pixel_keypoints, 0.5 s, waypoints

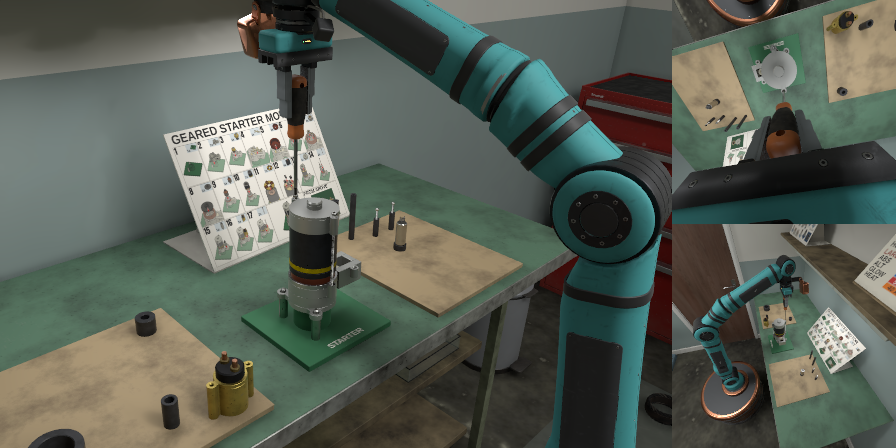R -64 -186 971, -4 90 44, -73 28 -63, 31. Base. Camera 654, 4 -90 -44

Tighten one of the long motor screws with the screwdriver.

R459210500470329476448323525 B500499500
